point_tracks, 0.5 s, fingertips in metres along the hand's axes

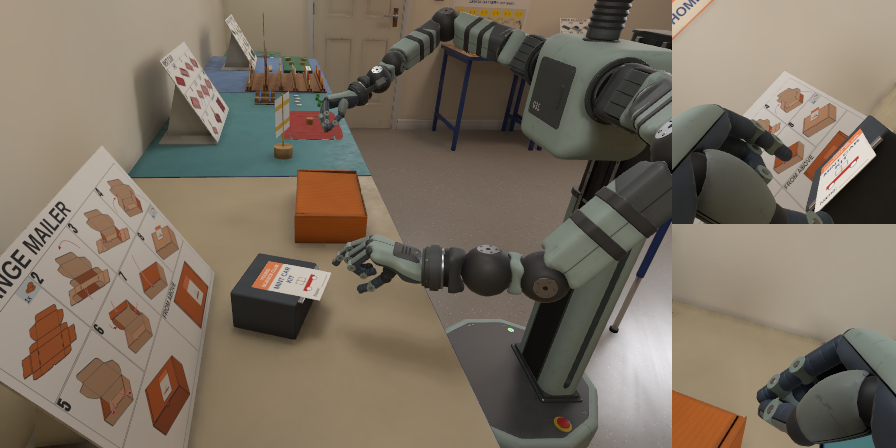R -19 -251 1121, -25 95 -18, -96 -27 -12, 0, tips 13 37 103, 19 44 106, 4 41 105, -10 42 102. L 23 78 678, -72 50 48, 65 72 23, 31, tips 13 -9 105, 13 -68 106, 5 -37 63, -8 -34 56. Base. Camera 1318, 4 -87 -50
0: (339.1, 84.0, 1.143)
1: (331.5, 126.7, 1.122)
2: (324.1, 124.4, 1.120)
3 thumb: (0.013, 0.037, 0.103)
4 index: (0.019, 0.044, 0.106)
5 middle: (0.004, 0.041, 0.105)
6 ring: (-0.010, 0.042, 0.102)
10: (411.6, 235.0, 0.621)
11: (360.1, 283.9, 0.684)
12: (339.1, 261.2, 0.673)
13 thumb: (0.013, -0.009, 0.105)
14 index: (0.013, -0.068, 0.106)
15 middle: (0.005, -0.037, 0.063)
16 ring: (-0.008, -0.034, 0.056)
base: (0.000, 0.000, 0.000)

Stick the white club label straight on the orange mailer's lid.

0: (339.1, 84.0, 1.143)
1: (331.5, 126.6, 1.122)
2: (324.1, 124.3, 1.120)
3 thumb: (0.013, 0.038, 0.103)
4 index: (0.018, 0.041, 0.105)
5 middle: (0.004, 0.040, 0.105)
10: (414.5, 251.7, 0.632)
11: (354.4, 289.8, 0.691)
12: (341.2, 272.1, 0.680)
13 thumb: (0.013, -0.017, 0.105)
14 index: (0.013, -0.058, 0.106)
15 middle: (0.005, -0.036, 0.062)
